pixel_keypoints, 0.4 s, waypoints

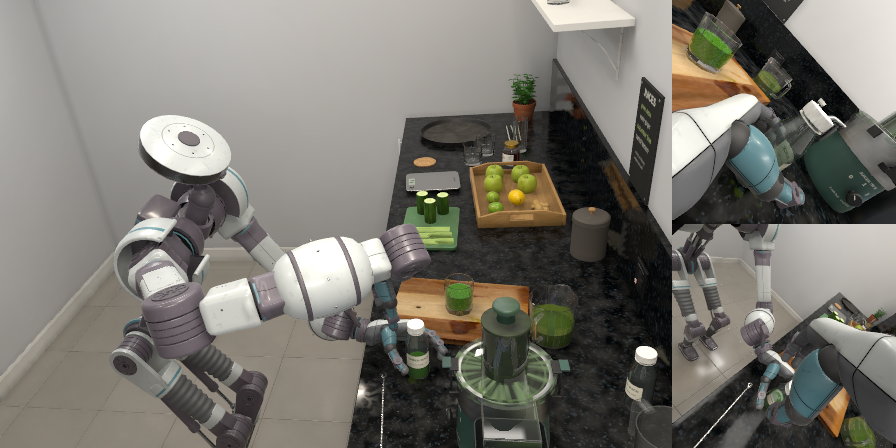R 117 195 1359, 12 87 48, -17 -46 87, 75, tips 21 11 153, 30 106 155, 5 105 155. L 215 337 1494, 48 56 -68, -88 30 -37, 93, tips 21 -1 153, 30 -115 155, 6 -113 154. Camera 1091, -11 -87 -48

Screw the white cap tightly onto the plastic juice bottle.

R543562493552648491541609496t500500500i500500499m500500500 L556647507561708507601680509t500503500i500496500m500495500
